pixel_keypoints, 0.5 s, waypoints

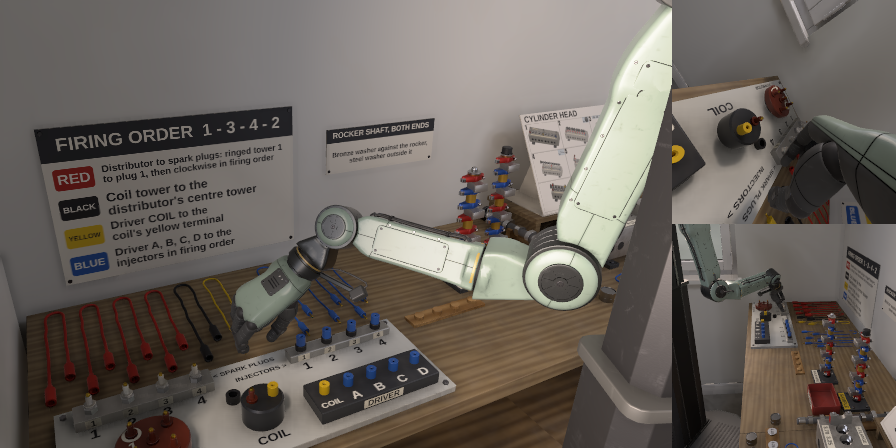R -138 208 988, -25 69 67, -80 24 -55, 21, tips 19 28 149, 20 84 150, 8 52 90, -13 48 79. Base. Camera 1501, 2 -91 -41

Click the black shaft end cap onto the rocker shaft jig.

R413662459401711461385726458t501501500i500500500m500500500r500500500 B500500500
